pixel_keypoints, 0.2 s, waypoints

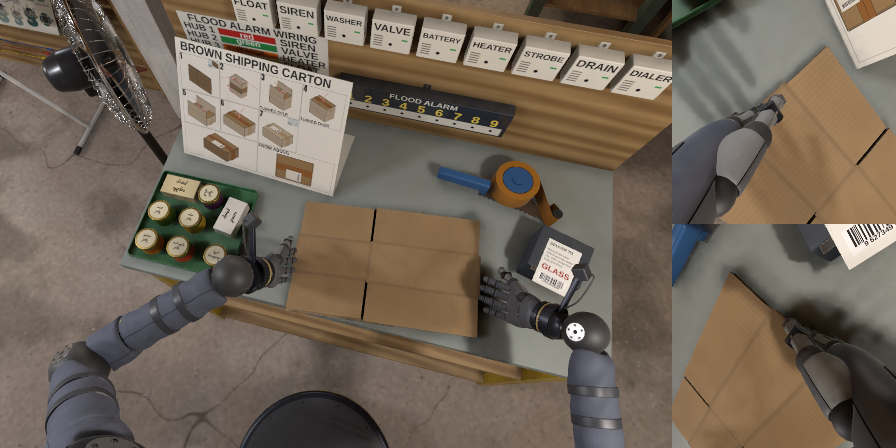R 293 131 899, -91 -24 35, 35 3 94, 26, tips 56 104 74, 26 141 100, 4 148 107, -19 140 103, -40 123 85. L -47 86 931, 91 10 41, 40 11 -91, 26, tips 56 -104 74, 26 -141 101, 2 -149 107, -20 -141 102, -40 -123 85. Base. Camera 992, -1 -37 -93

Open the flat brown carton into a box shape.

R694615502633592508634589501t501500501i501502497m497492507r504493506l500500500 L423550497479558499473553493t501500500i501497496m500515512r501504504l500500500 B500500500
